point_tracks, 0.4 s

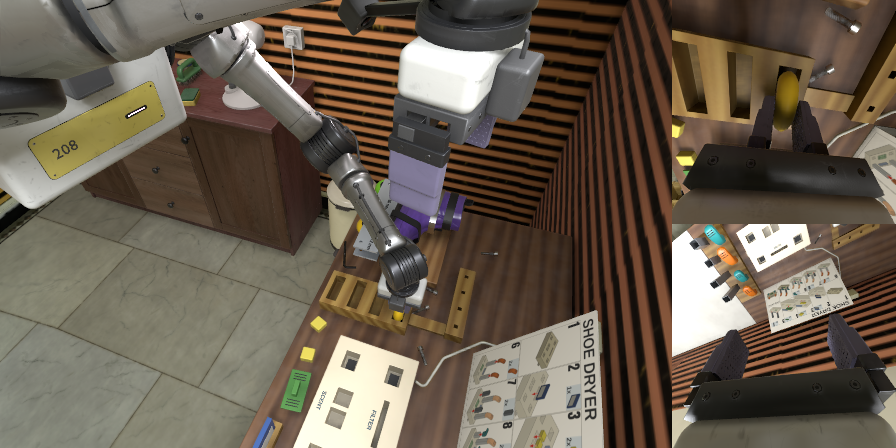R 90 -55 343, 3 70 72, 58 -60 55, 94. L 149 178 946, 10 55 83, 93 24 -27, 24. Base. Camera 878, -3 -70 -72
0: (473.5, 1.0, 0.257)
1: (410.5, 195.9, 0.311)
2: (470.4, 125.2, 0.375)
10: (401.7, 277.9, 0.847)
11: (409.5, 303.5, 0.940)
12: (390.8, 298.0, 0.952)
base: (0.000, 0.000, 0.000)

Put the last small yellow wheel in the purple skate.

0: (473.3, 1.5, 0.257)
1: (410.3, 196.2, 0.312)
2: (470.3, 125.4, 0.375)
10: (401.6, 274.1, 0.838)
11: (407.6, 299.6, 0.933)
12: (393.1, 295.3, 0.943)
